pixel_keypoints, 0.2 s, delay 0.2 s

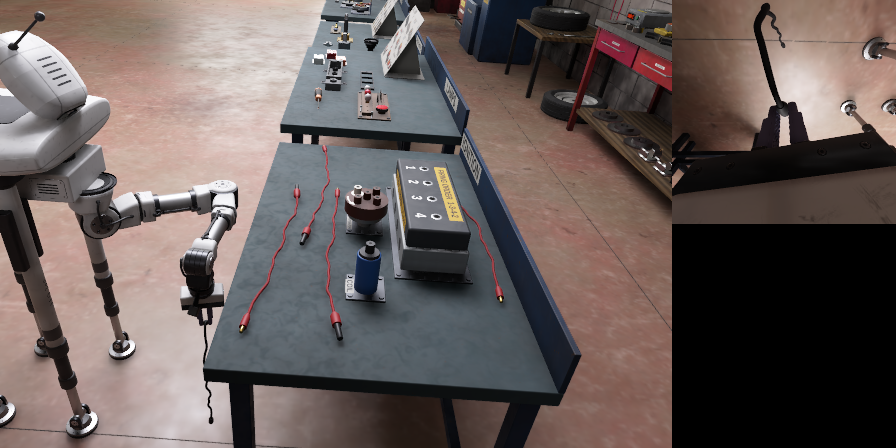R -366 270 1418, -8 77 63, -98 7 -21, 13. Base. Camera 1502, 6 -85 -53

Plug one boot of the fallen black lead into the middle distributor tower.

R361554456369610446361610447 B500500500
